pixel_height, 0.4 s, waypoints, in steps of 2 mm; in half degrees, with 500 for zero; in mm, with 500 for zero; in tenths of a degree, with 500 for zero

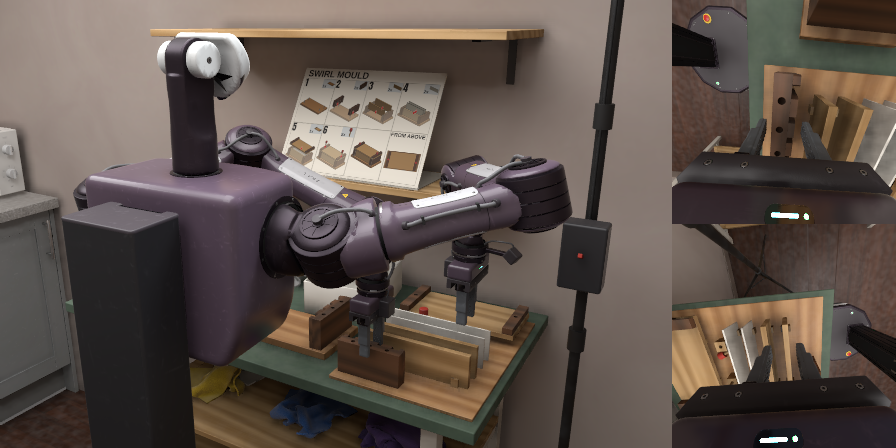R 257 558 1163, 0 100 1, -51 0 -86, 34. L 72 645 1201, 0 100 0, 51 0 86, 49. Base. Camera 1588, 0 30 95, 100 0 0

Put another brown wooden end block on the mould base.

R464313515 L370356458500499500500
